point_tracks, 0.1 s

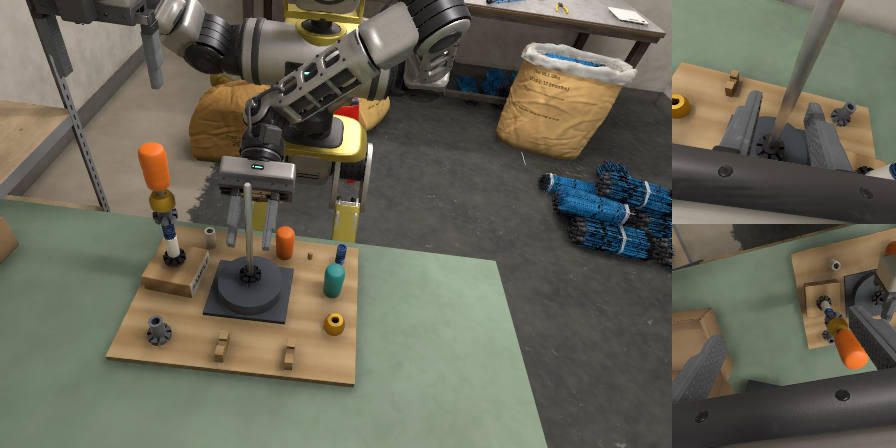R -299 -202 562, -12 71 70, 99 12 4, 110. L -127 23 623, -8 95 -32, -99 -10 -7, 40. Base. Camera 607, 12 -71 -70
0: (82.3, -31.4, 0.479)
1: (58.9, 63.7, 0.560)
2: (158.7, 77.4, 0.565)
10: (259.0, 165.1, 0.661)
11: (227.6, 236.8, 0.621)
12: (268.5, 240.9, 0.625)
base: (0.000, 0.000, 0.000)

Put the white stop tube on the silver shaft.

0: (82.4, -31.5, 0.479)
1: (58.9, 63.6, 0.560)
2: (158.7, 77.3, 0.565)
10: (259.8, 161.7, 0.666)
11: (228.6, 232.8, 0.626)
12: (269.2, 236.9, 0.630)
